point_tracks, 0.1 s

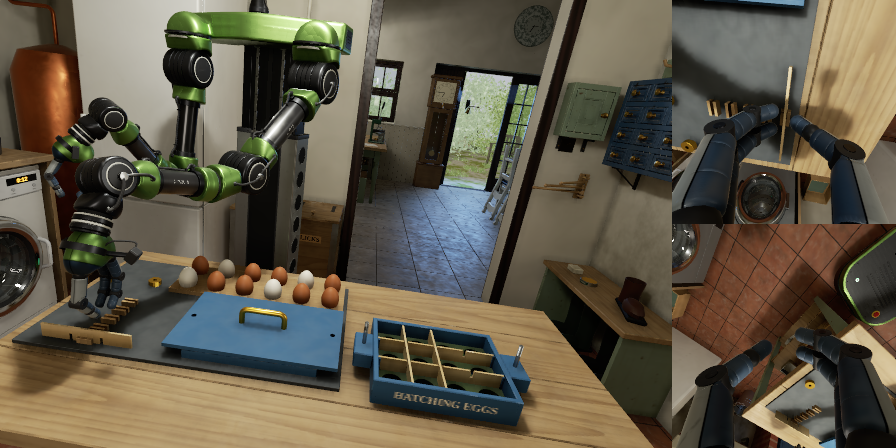R -719 -85 1006, -22 95 23, 75 2 66, 25, tips 0 -22 145, 12 20 146, -12 20 146. L -432 149 679, -11 90 42, -8 41 -91, 13, tips 0 15 145, 12 -14 146, -12 -14 147. Base. Camera 501, 12 -94 -32
0: (72.9, 147.7, 0.978)
1: (59.8, 191.0, 0.991)
2: (80.2, 192.3, 1.021)
3: (0.000, -0.022, 0.145)
4: (0.012, 0.020, 0.146)
5: (-0.012, 0.020, 0.146)
10: (88.4, 247.3, 0.629)
11: (93.0, 310.1, 0.664)
12: (104.8, 299.2, 0.694)
13: (0.000, 0.015, 0.145)
14: (0.012, -0.014, 0.146)
15: (-0.012, -0.014, 0.147)
base: (0.000, 0.000, 0.000)

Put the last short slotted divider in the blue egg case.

0: (72.8, 147.8, 0.979)
1: (59.7, 191.1, 0.991)
2: (80.1, 192.3, 1.021)
4: (0.012, 0.021, 0.146)
5: (-0.012, 0.021, 0.146)
10: (86.8, 248.8, 0.630)
11: (91.5, 311.4, 0.666)
12: (103.4, 300.5, 0.695)
13: (0.000, 0.016, 0.145)
